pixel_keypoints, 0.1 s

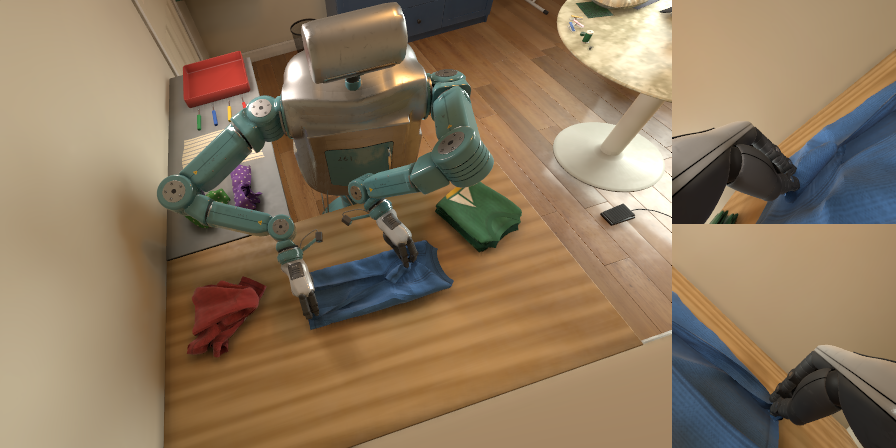R -56 221 812, 24 88 42, 18 38 -91, 0, tips 13 39 125, 21 48 125, 3 48 126. L 187 97 853, 40 80 46, -43 -27 86, 0, tips 16 -39 125, 22 -52 126, 4 -46 125. Base. Camera 818, -12 -54 -83

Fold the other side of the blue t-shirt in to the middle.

R463573498t508540477i498476486m503484490 L555501499t505459477i496529484m502513492 B500500500
